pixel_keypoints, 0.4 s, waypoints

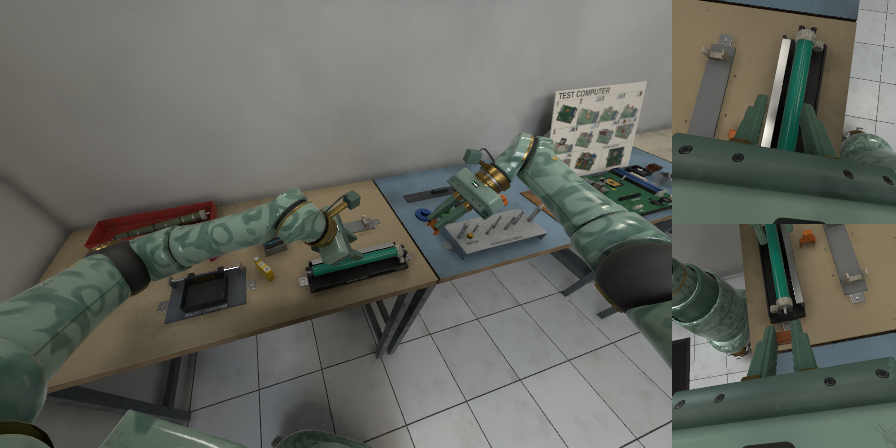R 237 -8 543, -69 62 37, -27 -69 67, 17. L 44 54 542, 56 32 77, 27 80 -53, 39. Base. Head 12 46. Camera 509, 0 -69 -72

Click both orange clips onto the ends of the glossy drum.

R646441500602497511597488490 L455483616497525561490497581 B500500500 E499500
